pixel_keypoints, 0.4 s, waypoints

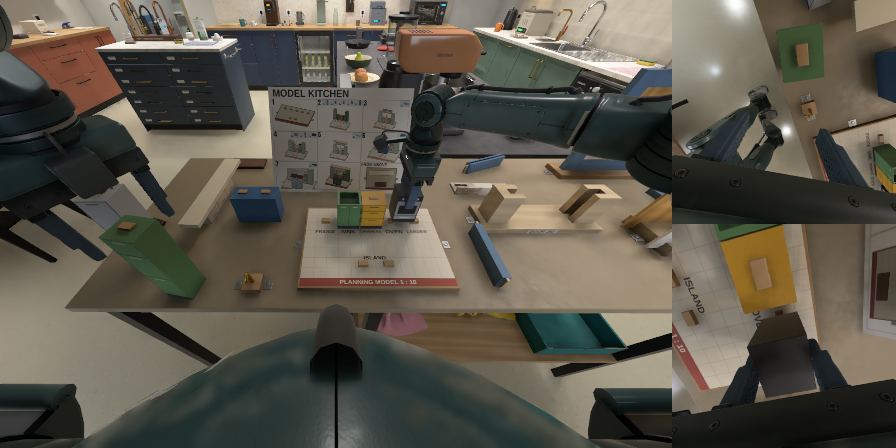R 176 -70 558, 0 68 73, 0 -73 68, 52. L -267 4 292, -1 68 73, 52 -62 58, 78. Base. Head 0 47. Camera 467, 0 -68 -73

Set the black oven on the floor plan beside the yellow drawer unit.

R579393504569471509564446497 L210372501 B501500500 E498500
